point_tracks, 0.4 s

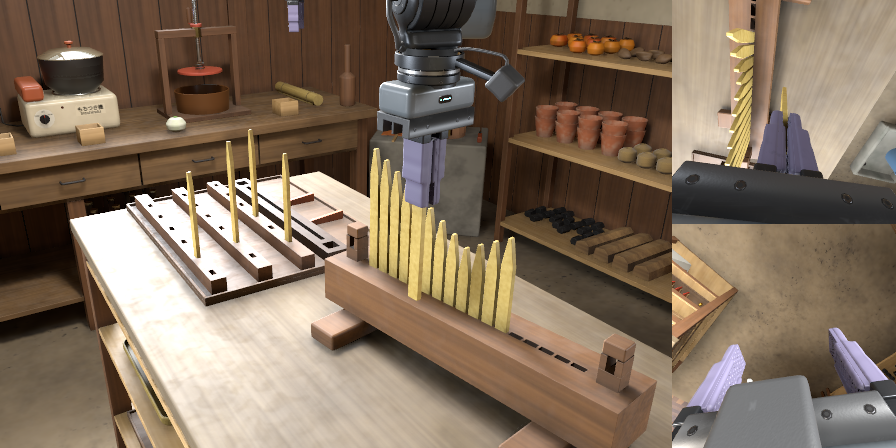R -115 -581 1856, 1 92 39, 9 -39 92, 94. L 95 -35 697, 0 92 39, -80 24 -55, 6. Base. Camera 1376, -1 -92 -39
0: (294.3, -18.7, 1.809)
1: (292.8, 27.0, 1.803)
2: (298.4, 23.1, 1.908)
10: (427.1, 81.8, 0.649)
11: (412.8, 194.0, 0.689)
12: (429.8, 189.0, 0.704)
base: (0.000, 0.000, 0.000)

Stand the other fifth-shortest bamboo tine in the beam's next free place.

0: (294.3, -18.8, 1.809)
1: (292.8, 27.0, 1.803)
2: (298.4, 23.1, 1.908)
10: (514.7, 87.8, 0.601)
11: (496.9, 207.7, 0.642)
12: (509.1, 203.1, 0.654)
